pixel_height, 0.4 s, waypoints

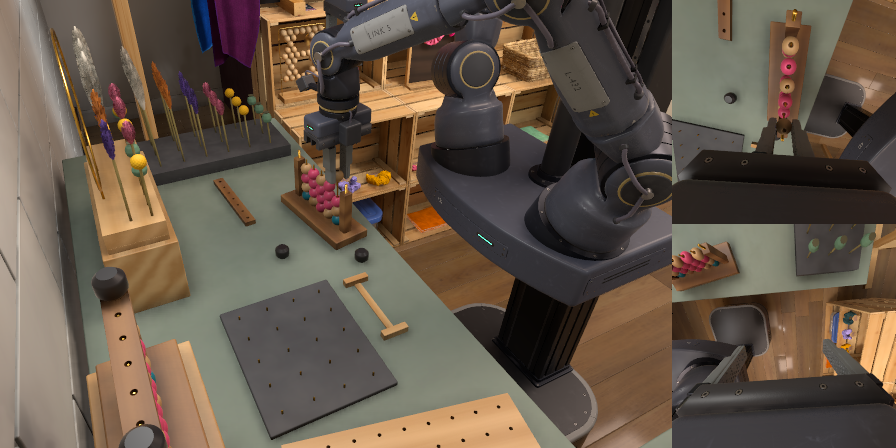R 20 361 1106, 0 100 0, -44 0 90, 110. L 6 479 793, 0 100 0, 81 0 59, 21. Base. Camera 612, 0 60 80, 100 -1 0

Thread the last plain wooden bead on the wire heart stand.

R343050252 L337188101500500500513 B500500500
